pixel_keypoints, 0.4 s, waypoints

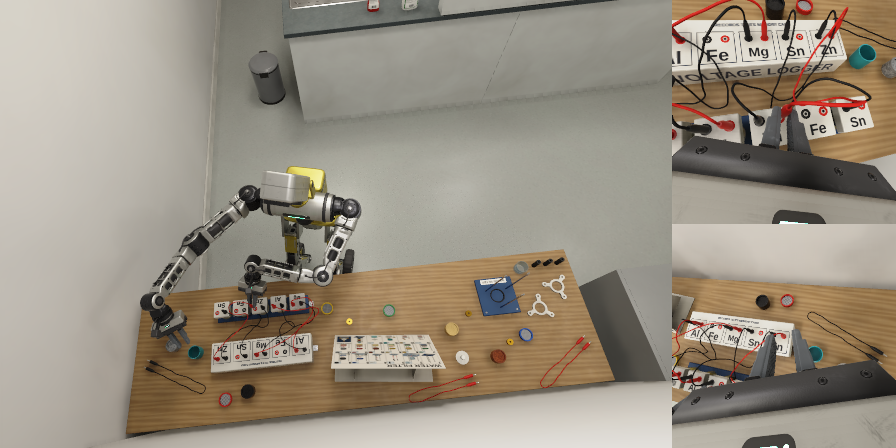R -578 447 1348, 32 84 44, -90 42 -13, 23. L -365 348 1555, -12 89 45, -97 -21 15, 10. Base. Camera 2467, -5 -42 -91

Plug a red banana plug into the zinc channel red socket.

R330641501353671500342679500 L418586513416618512419620513 B500500500
